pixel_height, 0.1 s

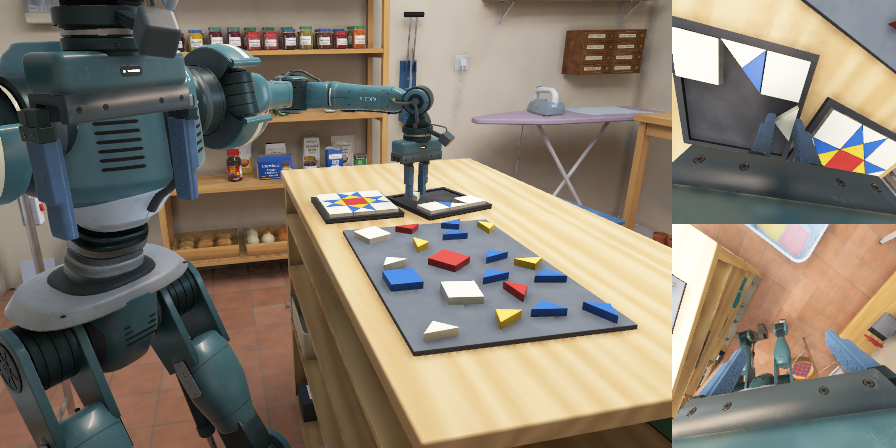R -174 123 416, 0 100 0, -54 0 -84, 110. L 183 330 1178, 1 100 0, -89 0 -46, 25. Base. Camera 376, -1 33 94, 100 2 0

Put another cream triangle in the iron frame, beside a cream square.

L414193036500500501493 B500500500
